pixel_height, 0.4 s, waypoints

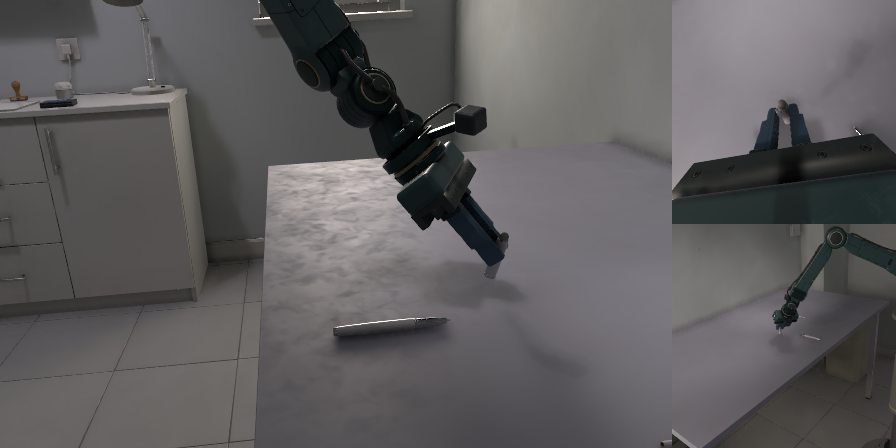R 164 256 604, 62 77 -17, -40 12 -91, 16. Camera 311, -2 34 94, 100 5 0

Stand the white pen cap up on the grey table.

R426242054539512560484
